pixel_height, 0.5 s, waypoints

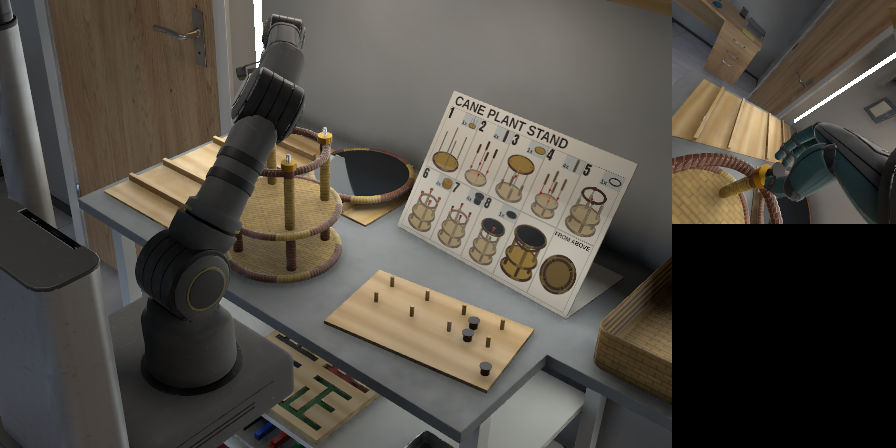R -125 733 1574, 2 100 4, -30 -3 95, 23, tips 12 21 104, 18 57 106, 4 57 105. Base. Camera 1005, 0 53 84, 100 -1 0

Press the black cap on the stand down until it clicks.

R269102286495500503501t500500500i500500500m500500500 B500500500
